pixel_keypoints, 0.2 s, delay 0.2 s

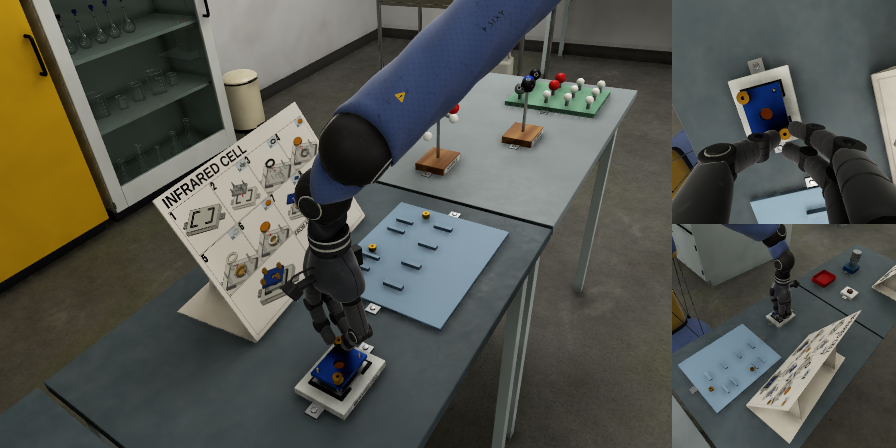R 9 176 852, 10 82 57, -59 -41 69, 5, tips 0 -16 176, 15 15 178, -15 8 176. Camera 684, -10 -82 -57

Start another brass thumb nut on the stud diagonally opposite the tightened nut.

R498581497504672497506658496t500504498i500495498m500500500
